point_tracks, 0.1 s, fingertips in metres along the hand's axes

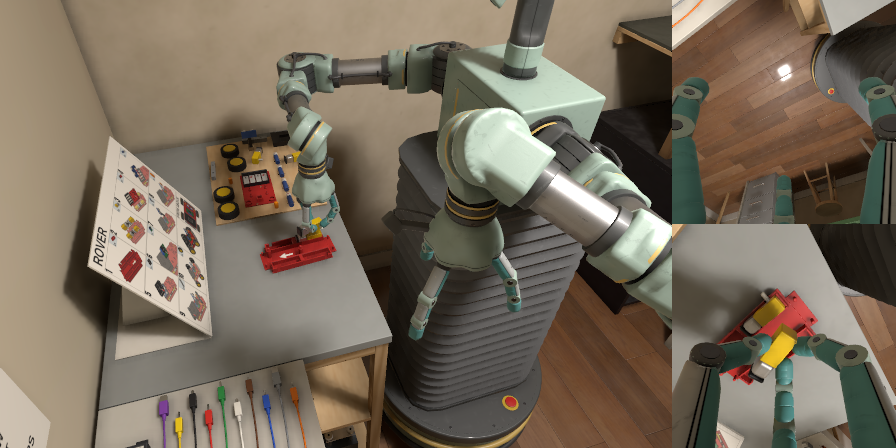R -48 -2 1117, 2 74 67, 63 51 -59, 19, tips 0 -22 146, 14 9 145, -12 7 144. L 160 96 655, 2 74 67, -29 -64 72, 142, tips 0 82 147, 71 -41 147, -71 -41 147. Base. Camera 825, -2 -74 -67
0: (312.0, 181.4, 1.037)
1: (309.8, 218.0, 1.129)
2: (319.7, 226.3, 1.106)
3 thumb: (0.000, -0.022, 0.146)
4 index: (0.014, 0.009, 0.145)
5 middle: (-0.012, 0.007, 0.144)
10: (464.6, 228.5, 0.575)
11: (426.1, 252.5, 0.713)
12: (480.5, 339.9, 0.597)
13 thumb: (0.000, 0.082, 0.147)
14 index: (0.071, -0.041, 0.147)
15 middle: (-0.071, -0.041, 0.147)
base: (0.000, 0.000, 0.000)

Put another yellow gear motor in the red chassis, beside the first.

0: (316.0, 199.7, 1.026)
1: (317.0, 236.7, 1.114)
2: (320.2, 243.1, 1.098)
3 thumb: (0.000, -0.005, 0.138)
4 index: (0.005, -0.007, 0.136)
5 middle: (-0.010, -0.001, 0.142)
10: (464.7, 228.3, 0.575)
11: (426.1, 252.4, 0.713)
12: (480.5, 339.8, 0.597)
